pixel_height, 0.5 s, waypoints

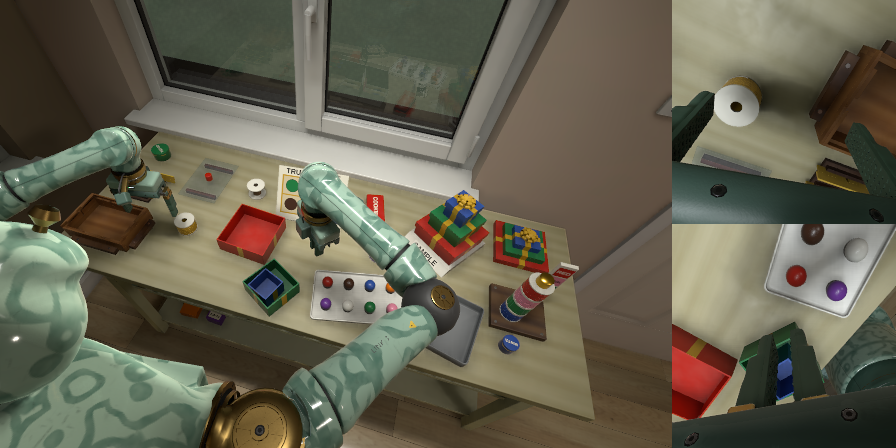R -7 684 453, -1 100 -1, 49 0 -87, 13. L -443 729 586, 0 100 -1, -100 0 7, 110. Base. Camera 853, 4 79 61, 100 -6 0

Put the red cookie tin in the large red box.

R322240179500505500500 L150208124500500500500 B500500500
